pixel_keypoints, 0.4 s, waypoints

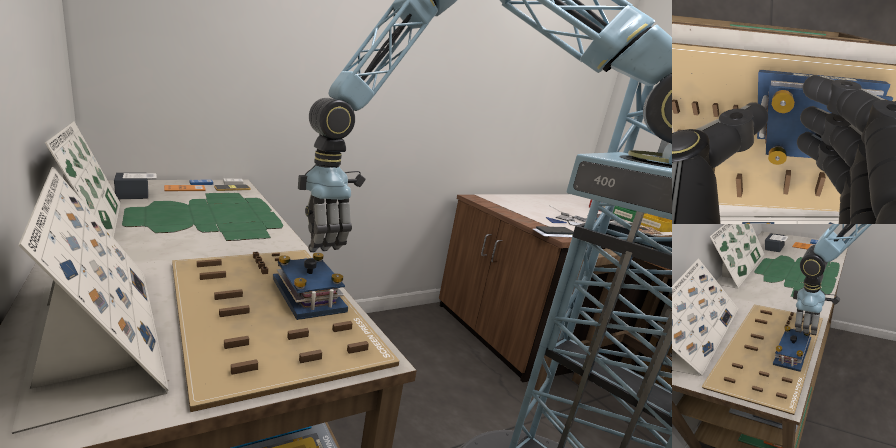R -36 33 964, -9 94 32, 43 33 -84, 30, tips 0 -27 175, 30 25 178, 0 26 178, -30 25 178. Camera 472, 9 -94 -32

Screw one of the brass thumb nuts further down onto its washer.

R487459507473527494494535520t500500500i500500500m500501500
